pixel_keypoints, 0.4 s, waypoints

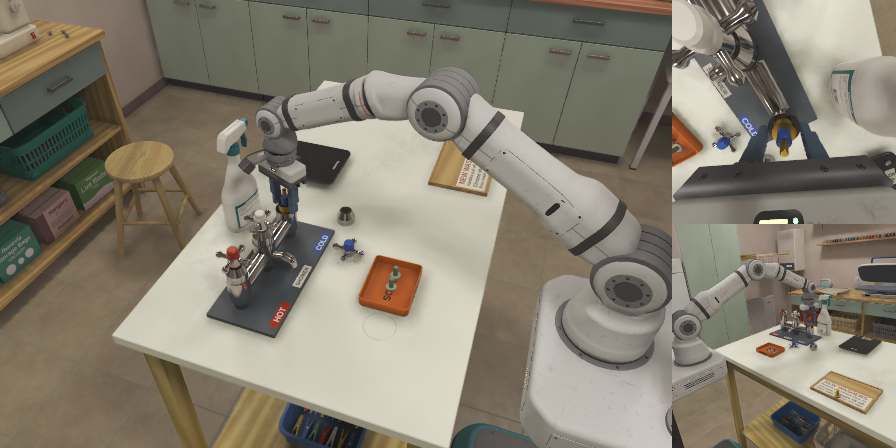R -117 -49 1251, 1 75 66, -72 -45 53, 46. Base. Camera 900, -1 -75 -66

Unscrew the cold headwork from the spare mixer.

R445403500455472505443461495 B500500500
